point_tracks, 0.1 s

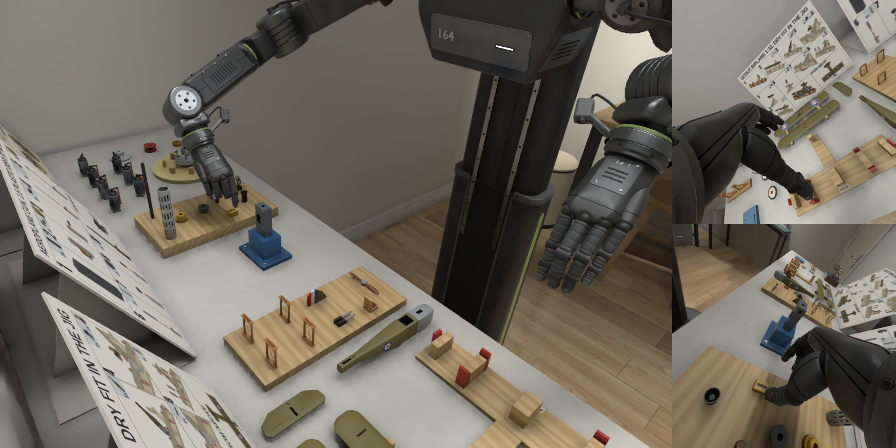R -223 -57 1001, 11 77 63, 54 48 -69, 28, tips 12 12 105, 13 67 105, 5 37 63, -8 34 56, -17 33 50. L 258 36 531, -4 84 55, 73 -35 59, 81, tips 13 10 103, 18 -89 104, 3 -90 105, -11 -90 102, -24 -88 86. Base. Camera 1384, 4 -84 -54
0: (212.8, 145.9, 0.926)
1: (224.0, 190.8, 1.017)
2: (232.9, 200.8, 0.985)
3: (0.012, 0.012, 0.105)
4: (0.013, 0.067, 0.105)
5: (0.005, 0.037, 0.063)
6: (-0.008, 0.034, 0.056)
7: (-0.017, 0.033, 0.050)
10: (605.0, 157.0, 0.465)
11: (586.3, 239.0, 0.560)
12: (545.7, 274.0, 0.501)
13: (0.013, 0.010, 0.103)
14: (0.018, -0.089, 0.104)
15: (0.003, -0.090, 0.105)
16: (-0.011, -0.090, 0.102)
17: (-0.024, -0.088, 0.086)
base: (0.000, 0.000, 0.000)

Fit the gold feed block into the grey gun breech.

0: (213.5, 151.5, 0.942)
1: (223.8, 194.7, 1.035)
2: (235.0, 203.9, 1.005)
3: (0.013, 0.011, 0.105)
4: (0.012, 0.067, 0.106)
5: (0.005, 0.036, 0.063)
7: (-0.017, 0.033, 0.051)
10: (605.4, 157.2, 0.465)
11: (586.6, 239.2, 0.560)
12: (546.0, 274.2, 0.501)
